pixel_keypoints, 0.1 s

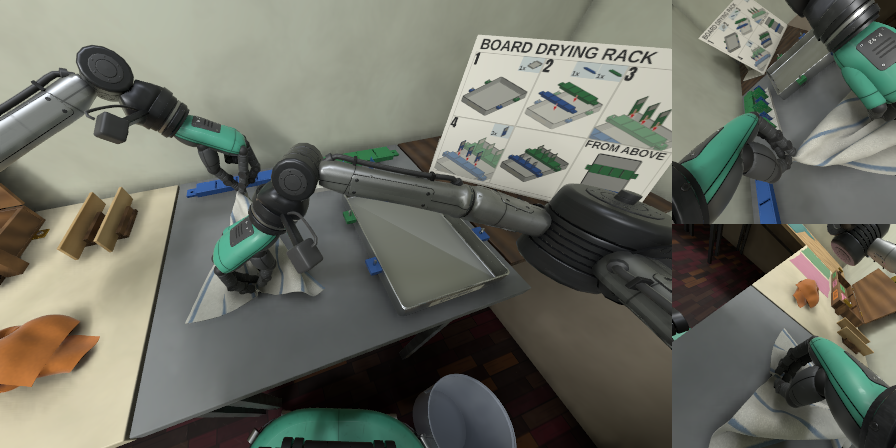R -136 99 382, 1 65 76, -95 23 -19, 0, tips 17 39 123, 23 57 124, 6 49 125, -10 41 57, -22 41 51. L -190 -78 447, 2 65 76, -96 22 -17, 0, tips 13 -40 122, 25 -48 125, 5 -54 122, -10 -43 56, -22 -42 51. Base. Head 1 32. Camera 370, -1 -65 -76

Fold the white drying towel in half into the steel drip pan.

R394522497427581499412587497t500511496i500494498m500491496r500502499l501499501 L379353501t503490497i496509496m500501500r500500500l501500500 B500500500
